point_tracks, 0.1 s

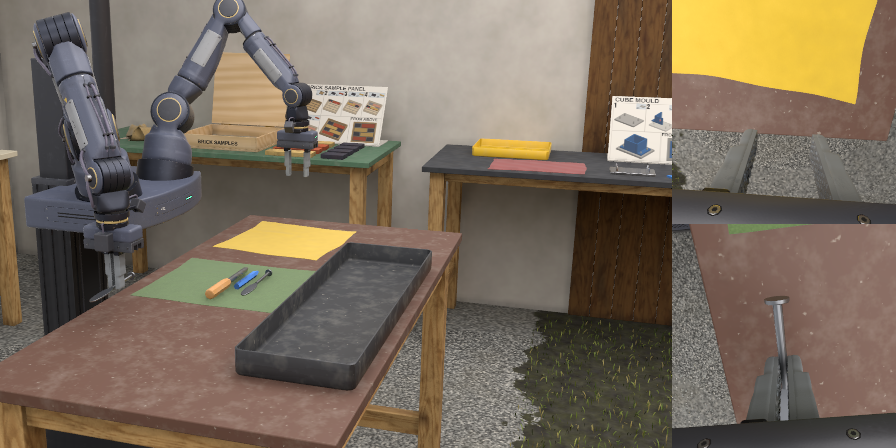R -452 119 1698, 0 97 25, 95 8 -30, 6. L -113 -152 2412, -1 97 25, -95 -9 30, 44. Base. Camera 618, 1 -97 -25
0: (111.6, 224.7, 1.667)
1: (110.0, 280.4, 1.701)
2: (120.9, 281.7, 1.694)
10: (296.4, 130.2, 2.382)
11: (286.3, 170.3, 2.421)
12: (306.7, 171.9, 2.402)
base: (0.000, 0.000, 0.000)

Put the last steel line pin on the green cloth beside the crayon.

0: (131.4, 209.4, 1.684)
1: (130.6, 265.1, 1.717)
2: (139.0, 266.0, 1.711)
10: (297.7, 133.0, 2.331)
11: (287.3, 174.0, 2.371)
12: (308.1, 175.6, 2.352)
